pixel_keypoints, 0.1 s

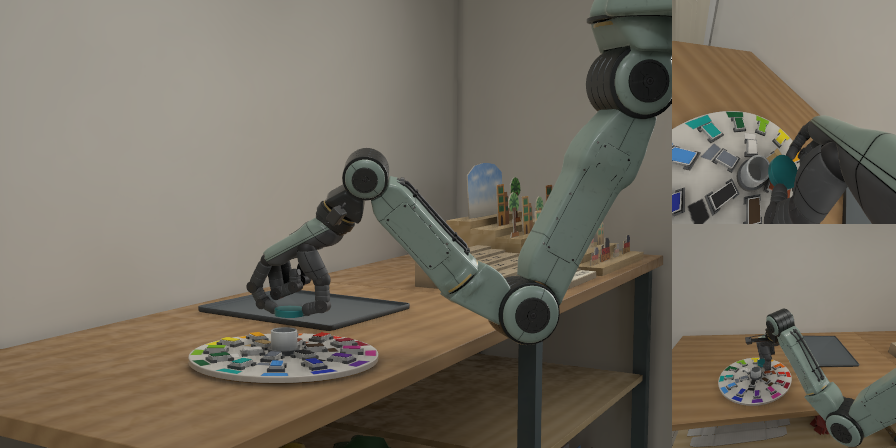R -73 148 1559, 1 99 10, -93 -3 37, 27, tips 22 25 129, 22 87 130, 8 54 75, -13 51 67. Base. Camera 364, 0 -100 -10

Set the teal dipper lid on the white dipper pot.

R453527496463638497445636493t500506498i501493498m500500500r500500500 B500500500
